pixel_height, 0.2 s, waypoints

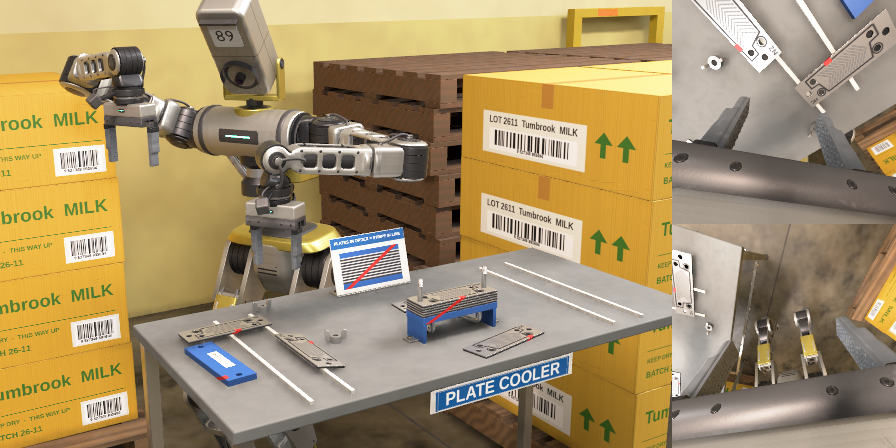R -448 330 1879, 0 100 0, -85 0 52, 110. L -126 505 1668, 0 100 0, -91 0 42, 74. Base. Camera 658, 0 25 97, 100 2 0

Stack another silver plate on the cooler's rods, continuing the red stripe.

R132157328500500500500 L251271130500536500500
